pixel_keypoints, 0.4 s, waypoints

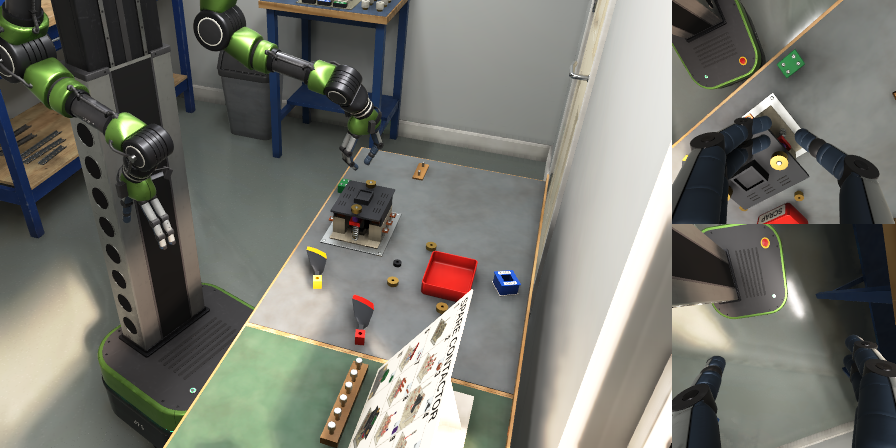R -424 10 1417, 1 83 55, 77 35 -53, 126, tips 0 -75 146, 12 74 147, -12 74 147. L 66 -166 1683, -7 82 57, 88 -22 42, 25, tips 0 20 144, 12 -22 146, -12 -22 146. Base. Camera 1732, 2 -81 -58

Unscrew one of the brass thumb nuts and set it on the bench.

R301436500i500500500m500500500 L541348463547412459526409472t500504502i500498501m500498501 B500500500
